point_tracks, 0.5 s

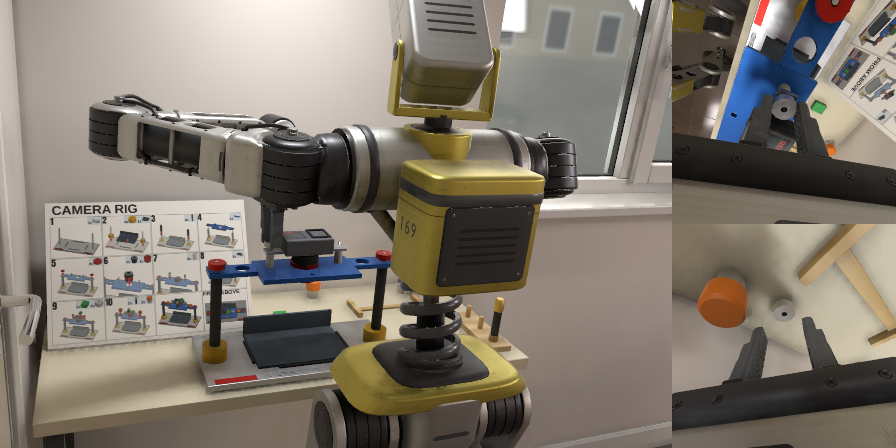R 181 137 1666, -41 84 36, -25 28 -93, 40. L -126 29 1214, -7 95 30, -56 -29 78, 25. Base. Camera 668, 8 -95 -30
0: (423.7, 237.1, 1.623)
1: (404.7, 270.7, 1.694)
2: (401.4, 278.7, 1.638)
10: (272.7, 177.9, 1.178)
11: (264.7, 234.6, 1.231)
12: (275.7, 241.7, 1.196)
base: (0.000, 0.000, 0.000)

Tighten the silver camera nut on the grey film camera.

0: (423.7, 237.2, 1.623)
1: (404.7, 270.8, 1.694)
2: (401.4, 278.8, 1.637)
10: (272.7, 177.9, 1.178)
11: (273.2, 235.0, 1.233)
12: (267.0, 241.3, 1.195)
